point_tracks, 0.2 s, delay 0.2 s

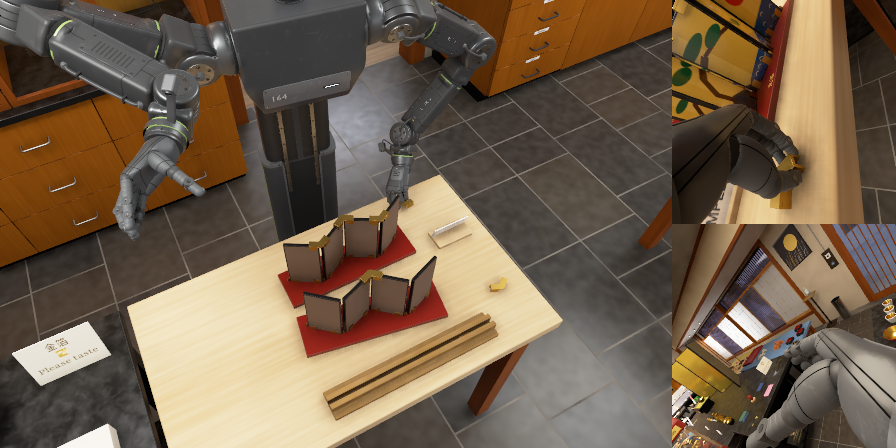R -229 -22 702, 55 73 -41, -84 49 -25, 81, tips 13 -10 103, 18 89 104, 3 90 105, -11 90 102, -24 88 86. L 181 -63 1554, 23 72 66, 44 -68 59, 11, tips 12 -26 104, 20 -49 106, 5 -50 105, -8 -34 53, -18 -33 48. Base. Camera 2011, -4 -59 -80
0: (128.0, 146.4, 0.752)
1: (197.1, 188.9, 0.715)
2: (127.4, 225.1, 0.689)
3: (0.013, -0.010, 0.103)
4: (0.018, 0.089, 0.104)
5: (0.003, 0.090, 0.105)
6: (-0.011, 0.090, 0.102)
7: (-0.024, 0.088, 0.086)
10: (390.0, 169.7, 1.476)
11: (398.7, 198.3, 1.564)
12: (394.8, 205.2, 1.545)
13: (0.012, -0.026, 0.104)
14: (0.020, -0.049, 0.106)
15: (0.005, -0.050, 0.105)
16: (-0.008, -0.034, 0.053)
17: (-0.018, -0.033, 0.048)
base: (0.000, 0.000, 0.000)

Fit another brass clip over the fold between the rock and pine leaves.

0: (128.3, 146.1, 0.752)
1: (197.4, 188.6, 0.715)
2: (127.8, 224.8, 0.689)
10: (392.4, 162.8, 1.442)
11: (400.5, 193.6, 1.527)
12: (397.9, 198.1, 1.515)
13: (0.014, -0.042, 0.099)
14: (0.019, -0.039, 0.103)
15: (0.005, -0.041, 0.102)
16: (-0.008, -0.034, 0.050)
17: (-0.017, -0.033, 0.045)
